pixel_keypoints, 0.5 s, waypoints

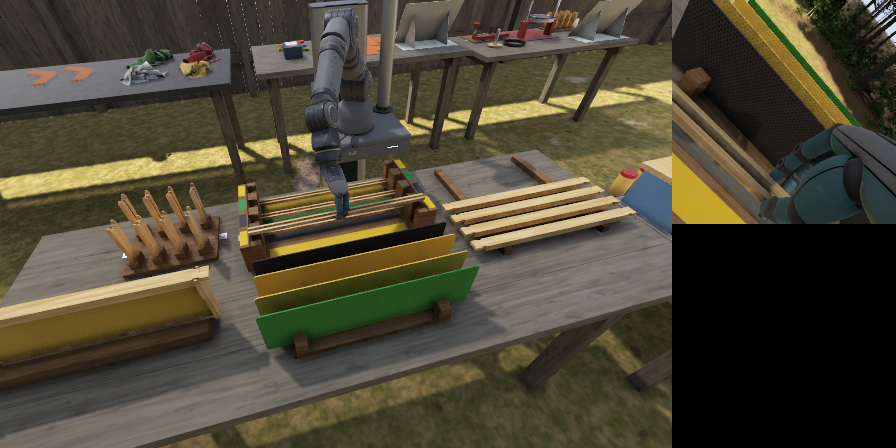R 10 -35 750, 2 73 68, 24 66 -71, 15, tips 11 29 105, 18 56 107, 3 57 109. Base. Camera 613, -3 -72 -69

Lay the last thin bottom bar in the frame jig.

R502429530502485520504492534t500508498i500496499m499496499 B500500500
